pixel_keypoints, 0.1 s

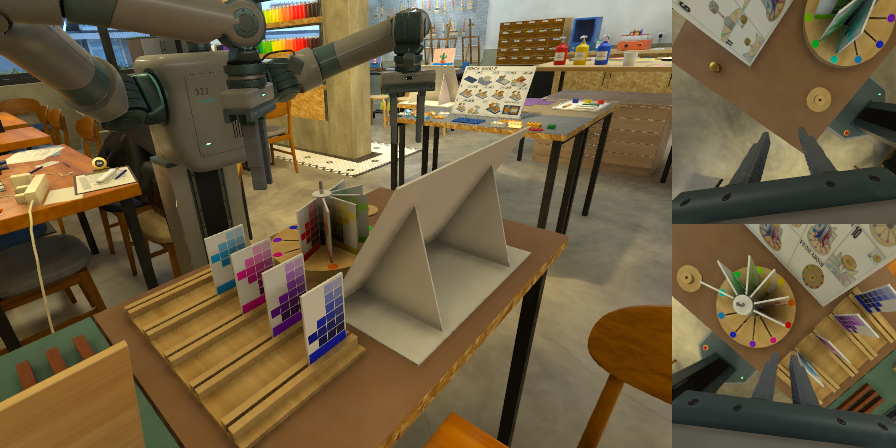R -137 -81 717, 6 90 43, -16 43 -89, 21. L 186 -228 1020, 6 90 43, -100 5 2, 52. Base. Camera 431, -6 -90 -43

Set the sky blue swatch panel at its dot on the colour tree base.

R389345447400442450403452450 L570300500555372500582369500 B500500500
